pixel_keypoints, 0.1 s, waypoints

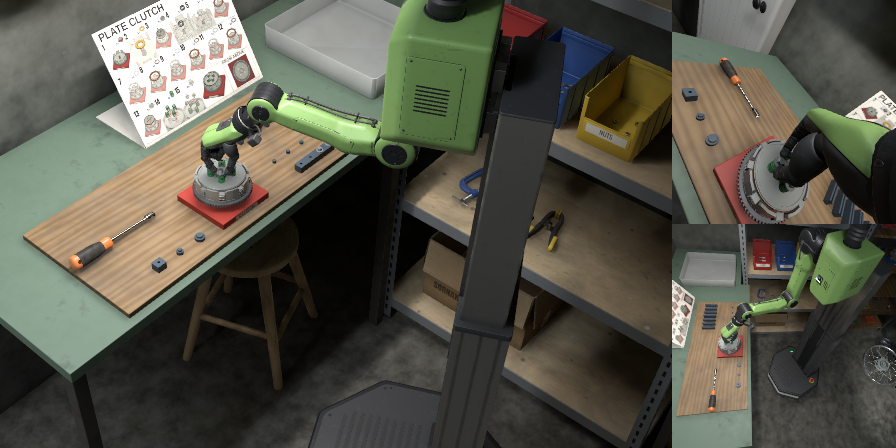R -256 -122 2065, -3 70 71, -98 -17 13, 7, tips 14 32 125, 15 63 125, 7 45 75, -10 41 67. Base. Camera 2317, 4 -73 -69

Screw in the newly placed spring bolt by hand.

R381354500389418501380416500t487505500i513496500m500500499r500500499 B500500500
